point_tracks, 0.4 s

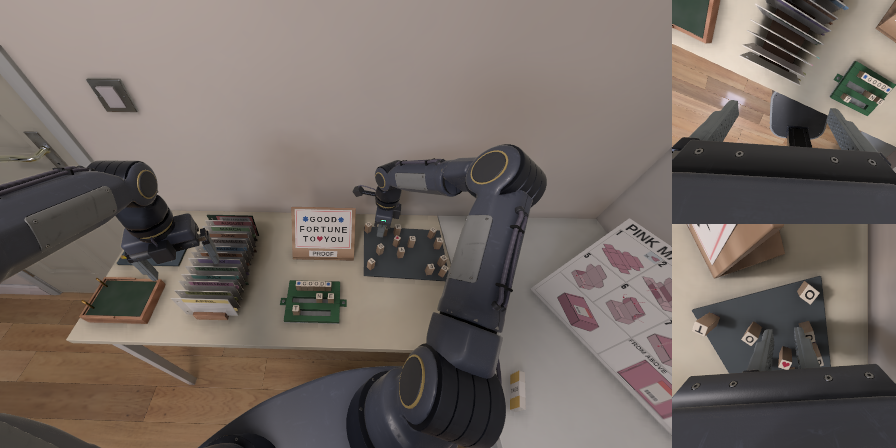R 146 18 909, 0 65 76, 23 -74 63, 25. L -314 86 583, 0 65 76, 94 -26 22, 110. Base. Camera 776, 0 -65 -76
0: (385.3, 202.3, 0.817)
1: (379.2, 233.8, 0.894)
2: (380.9, 223.3, 0.923)
10: (155.5, 227.7, 0.492)
11: (216.0, 255.6, 0.597)
12: (149.7, 273.6, 0.569)
base: (0.000, 0.000, 0.000)

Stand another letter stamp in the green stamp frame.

0: (391.8, 196.9, 0.838)
1: (386.6, 228.0, 0.915)
2: (385.8, 217.7, 0.944)
10: (155.6, 227.7, 0.492)
11: (216.0, 255.6, 0.597)
12: (149.6, 273.6, 0.569)
